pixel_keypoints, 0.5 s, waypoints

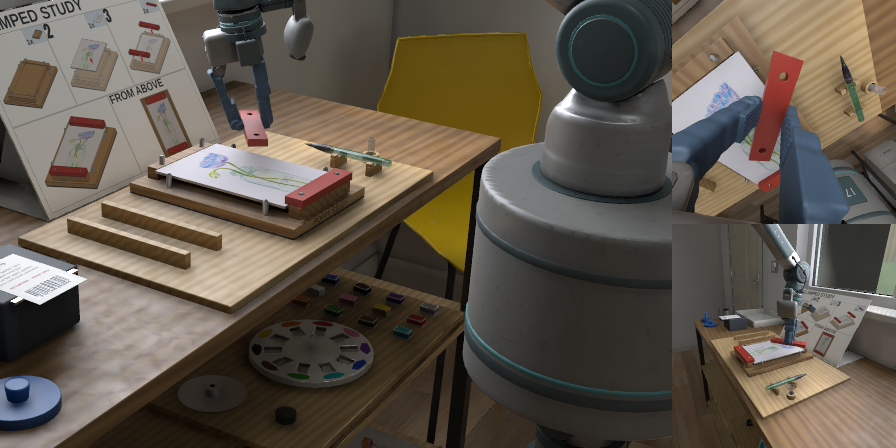R -115 -161 1723, 16 89 42, 97 -22 9, 28. Base. Camera 1410, 5 -92 -40

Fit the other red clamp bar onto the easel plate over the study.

R364228498373344495385342489 B500500500
